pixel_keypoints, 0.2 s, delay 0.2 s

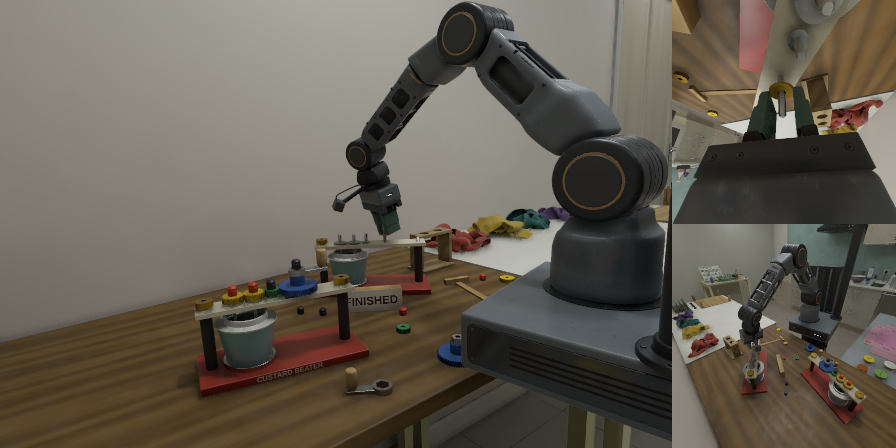R 125 6 1032, 31 91 29, -43 -15 89, 24. Base. Camera 365, -6 -98 -19

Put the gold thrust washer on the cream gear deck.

R537445503555515507547511500 B500500500
